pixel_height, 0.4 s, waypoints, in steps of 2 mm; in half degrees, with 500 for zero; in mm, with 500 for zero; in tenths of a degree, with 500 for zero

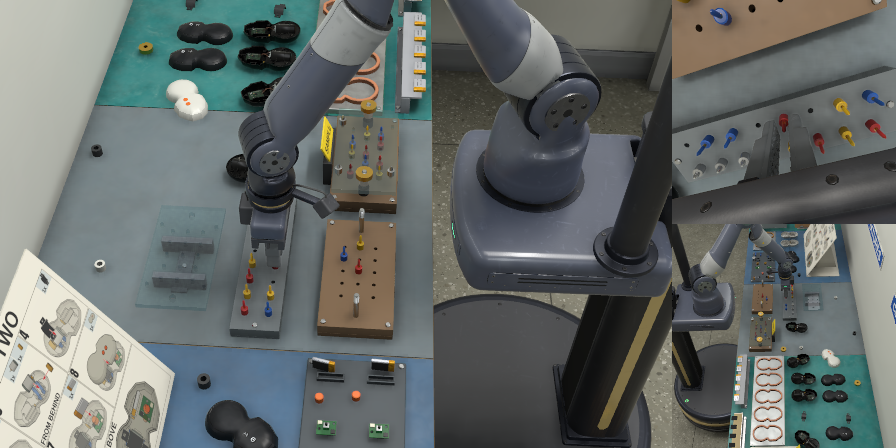R -88 1051 896, -1 100 0, -7 0 -100, 13. Base. Camera 1902, 0 74 67, 100 0 0

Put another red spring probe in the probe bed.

R273254423500500500487 B500500500
